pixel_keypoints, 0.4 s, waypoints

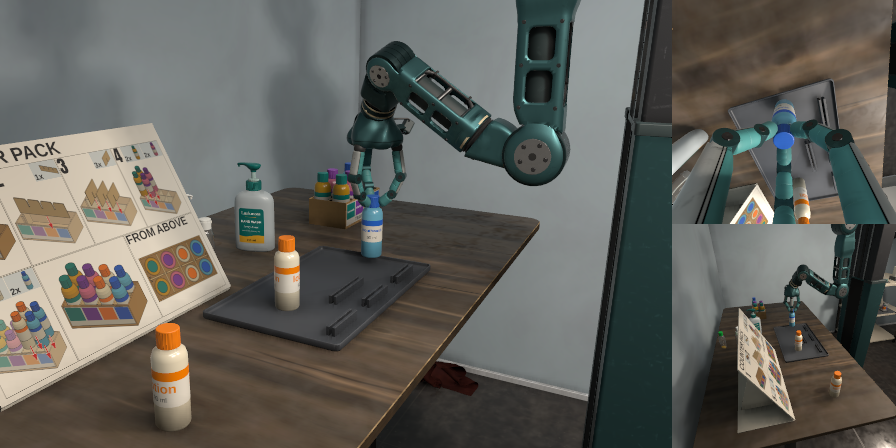R 67 -48 1156, -1 96 27, 27 27 -92, 20, tips 0 -18 153, 15 9 153, -16 9 152. Base. Camera 398, 1 -96 -27

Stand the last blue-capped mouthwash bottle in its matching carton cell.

R537314554533408546537411559t500510495i486491492m512493494 B500500500
